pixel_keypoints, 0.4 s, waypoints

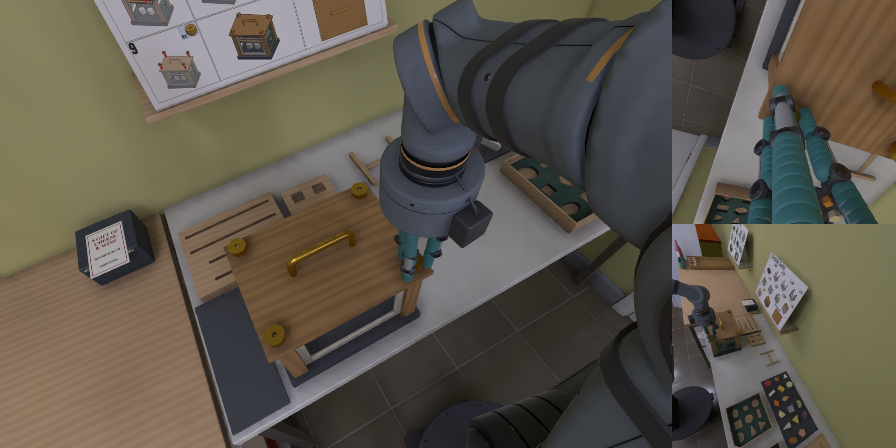R 110 53 509, 8 57 82, -99 10 4, 25. Base. Camera 670, -9 -56 -82

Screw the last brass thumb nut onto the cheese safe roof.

R584479500596551500554556501 B500500500
